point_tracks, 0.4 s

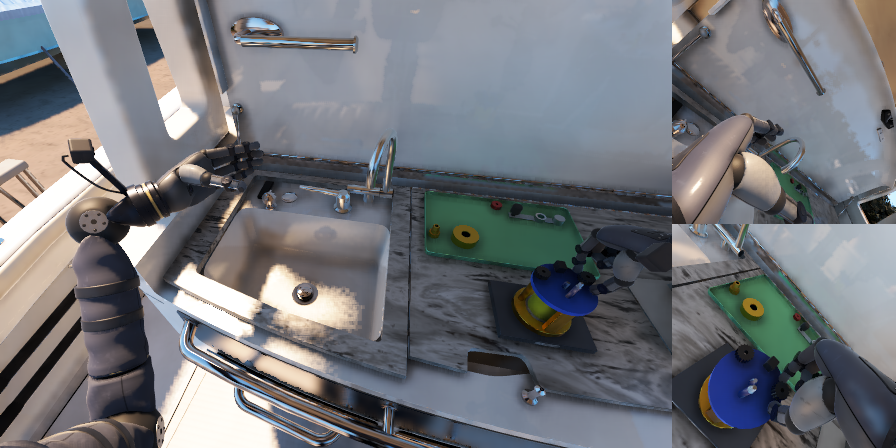R 421 88 502, 1 71 71, -8 -71 70, 14, tips 15 26 124, 15 68 126, 6 43 71, -10 40 64, -21 39 59. L -145 -95 490, 100 -6 -4, 1 66 -75, 96, tips 15 12 123, 21 -106 124, 4 -106 125, -13 -107 122, -28 -104 102. Base. Camera 541, 0 -70 -72
0: (638.1, 225.7, 0.417)
1: (594.4, 284.8, 0.490)
2: (580.5, 267.6, 0.514)
3: (0.015, 0.026, 0.124)
4: (0.015, 0.068, 0.126)
5: (0.006, 0.043, 0.071)
6: (-0.010, 0.040, 0.064)
7: (-0.021, 0.039, 0.059)
10: (174.0, 169.9, 0.495)
11: (237.8, 185.1, 0.446)
12: (252.9, 147.9, 0.533)
13: (0.015, 0.012, 0.123)
14: (0.021, -0.106, 0.124)
15: (0.004, -0.106, 0.125)
16: (-0.013, -0.107, 0.122)
17: (-0.028, -0.104, 0.102)
base: (0.000, 0.000, 0.000)

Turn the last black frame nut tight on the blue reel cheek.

0: (638.9, 225.1, 0.417)
1: (599.1, 281.9, 0.493)
2: (576.0, 269.3, 0.511)
4: (0.014, 0.067, 0.126)
5: (0.006, 0.043, 0.074)
6: (-0.010, 0.040, 0.066)
10: (174.0, 169.9, 0.495)
11: (237.8, 185.1, 0.447)
12: (252.8, 147.9, 0.534)
